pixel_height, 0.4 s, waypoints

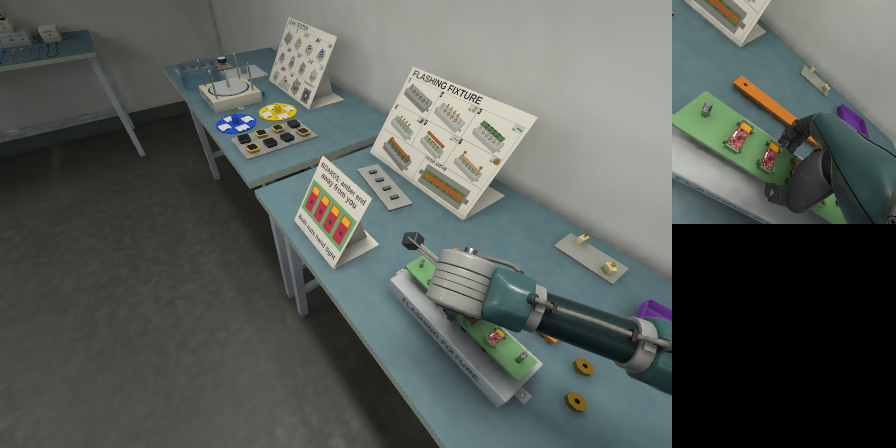R 242 519 289, 3 100 1, 83 -3 56, 48, tips 15 15 124, 23 78 125, 6 78 125, -10 40 58, -21 40 53. Base. Camera 596, 0 71 70, 100 0 0

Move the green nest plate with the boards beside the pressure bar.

R464304083500500500485t504540488i498479496m500480494r499502498l500501498 B500500500
